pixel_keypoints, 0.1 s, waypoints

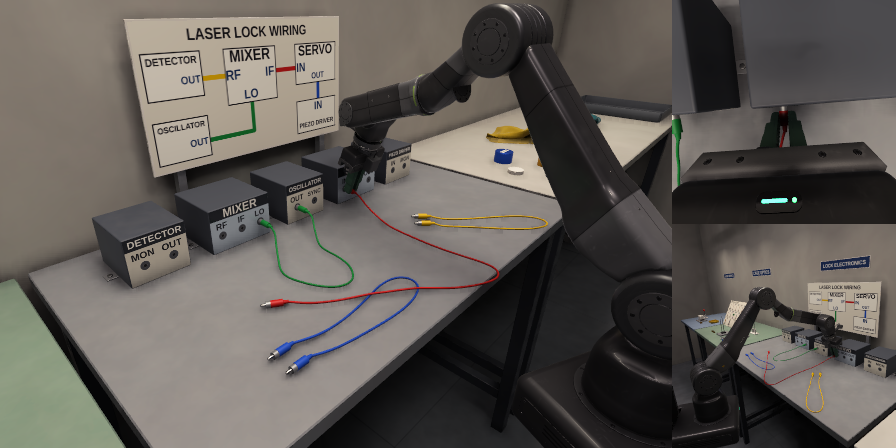R 39 -95 1127, -25 74 63, 70 -31 65, 12. Base. Camera 462, 0 -90 -44

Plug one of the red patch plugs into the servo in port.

R528385500507448494521439507 B500500500
